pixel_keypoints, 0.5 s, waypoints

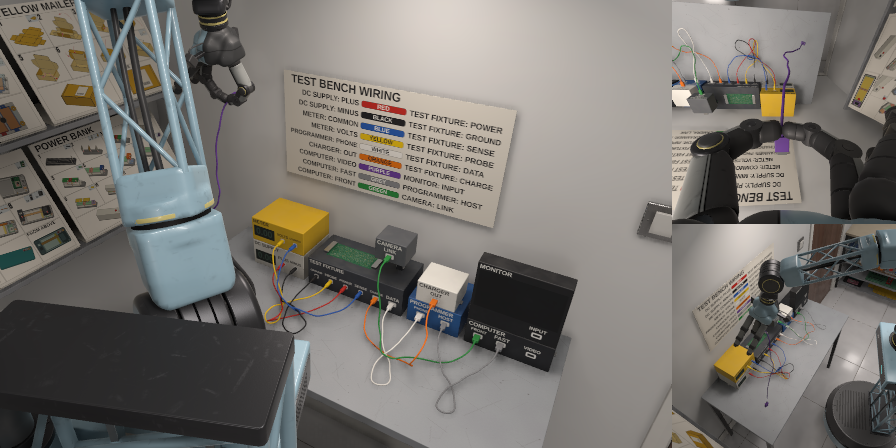R -252 -286 1206, 2 74 67, -86 -33 39, 0, tips 0 -14 158, 30 126 155, 0 7 160, -30 126 155. Base. Camera 975, 2 -86 -52

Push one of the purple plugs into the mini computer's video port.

R383238497395314497388311497t500502498i500500501m500495497r500500500
